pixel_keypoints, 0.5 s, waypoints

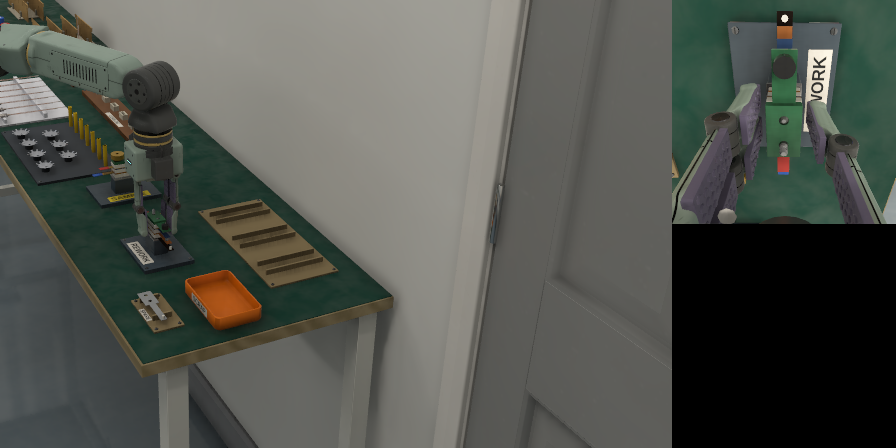R -308 -3 1698, -5 88 47, -86 20 -47, 34. Camera 867, 6 -88 -47

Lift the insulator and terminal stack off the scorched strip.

R318400500330492498311499502
